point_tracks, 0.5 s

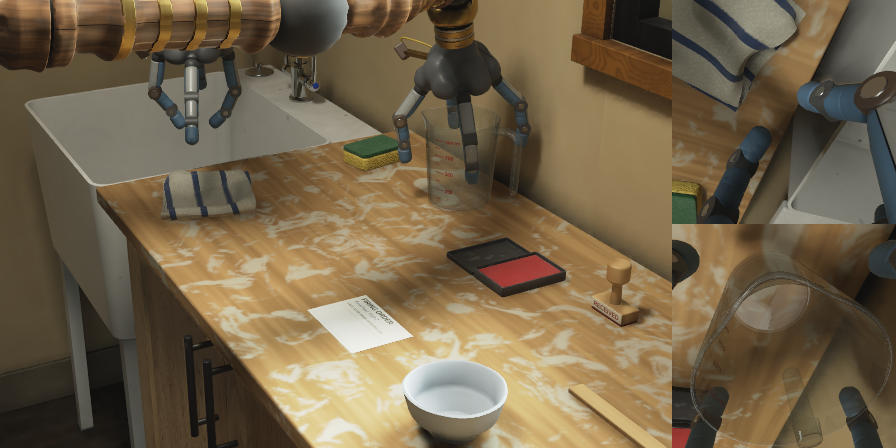R 203 -126 1795, 13 84 53, 99 -13 -2, 164, tips 0 -92 179, 92 0 179, 0 92 179, -92 0 179. L -236 -180 1906, 1 91 41, -100 3 -5, 37, tips 0 28 179, 146 0 157, 0 -29 179, -145 0 157. Camera 1635, -1 -91 -42
0: (456.6, 76.2, 1.732)
1: (404.7, 152.2, 1.797)
2: (519.0, 136.5, 1.793)
3: (0.000, -0.092, 0.179)
4: (0.092, 0.000, 0.179)
5: (0.000, 0.092, 0.179)
6: (-0.092, 0.000, 0.179)
10: (192.1, 48.4, 1.857)
11: (179.3, 117.7, 1.904)
12: (213.2, 116.8, 1.907)
13: (0.000, 0.028, 0.179)
14: (0.146, 0.000, 0.157)
15: (0.000, -0.029, 0.179)
16: (-0.145, 0.000, 0.157)

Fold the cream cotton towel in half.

0: (456.5, 75.9, 1.732)
1: (404.5, 152.0, 1.797)
2: (519.1, 136.2, 1.793)
10: (190.0, 62.6, 1.849)
11: (183.2, 129.6, 1.910)
12: (207.3, 135.2, 1.876)
16: (-0.146, 0.000, 0.157)
